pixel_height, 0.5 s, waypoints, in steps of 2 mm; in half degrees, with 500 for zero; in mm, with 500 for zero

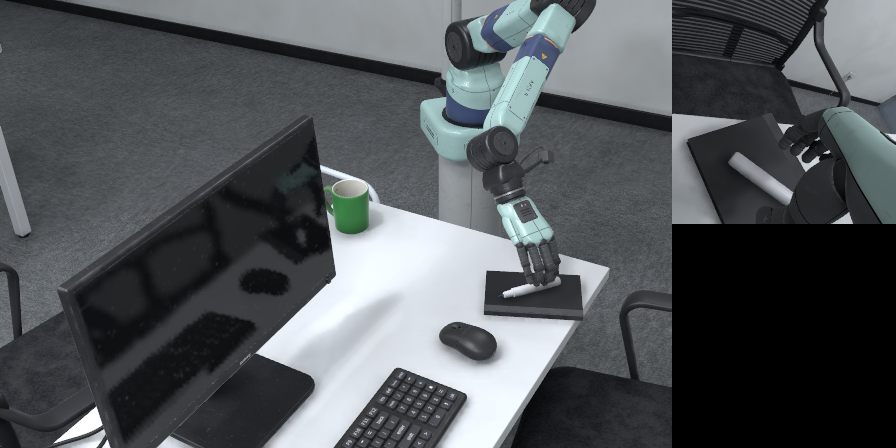R 314 1006 1378, 7 100 -1, 42 -3 -91, 63, tips 15 8 125, 21 85 125, 4 87 125, -12 85 122, -28 88 109. Camera 1809, -3 54 84, 100 6 0

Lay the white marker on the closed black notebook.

R529201449468500498501t500500500i500500500m500498501r499501500
